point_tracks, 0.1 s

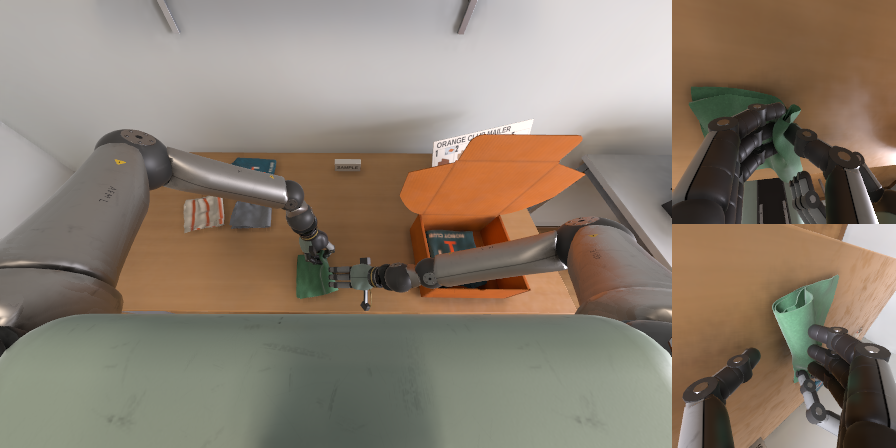R 14 179 763, -66 16 73, -75 -12 -65, 50, tips 0 -35 145, 23 33 146, 0 33 146, -23 33 146. L -48 113 794, 21 57 79, 98 -16 -14, 3, tips 0 9 143, 23 -8 145, 0 -13 146, -23 -8 145. Base. Head 0 60. Camera 1620, 0 -49 -87
0: (365.9, 275.9, 0.675)
1: (346.4, 275.2, 0.786)
2: (331.1, 275.9, 0.740)
3: (0.000, -0.035, 0.145)
4: (0.023, 0.033, 0.146)
5: (0.000, 0.033, 0.146)
6: (-0.023, 0.033, 0.146)
10: (311.5, 237.1, 0.699)
11: (324.7, 254.3, 0.792)
12: (318.3, 255.2, 0.796)
13: (0.000, 0.009, 0.143)
14: (0.023, -0.008, 0.145)
15: (0.000, -0.013, 0.146)
16: (-0.023, -0.008, 0.145)
base: (0.000, 0.000, 0.000)
head: (0.001, 1.051)

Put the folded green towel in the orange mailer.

0: (362.7, 276.0, 0.678)
1: (343.3, 276.0, 0.788)
2: (327.9, 275.7, 0.741)
4: (0.023, 0.034, 0.146)
5: (0.000, 0.034, 0.146)
6: (-0.023, 0.034, 0.146)
10: (311.5, 237.1, 0.699)
11: (324.2, 254.4, 0.792)
12: (318.7, 255.2, 0.795)
13: (0.000, 0.004, 0.141)
14: (0.023, -0.007, 0.144)
15: (0.000, -0.008, 0.145)
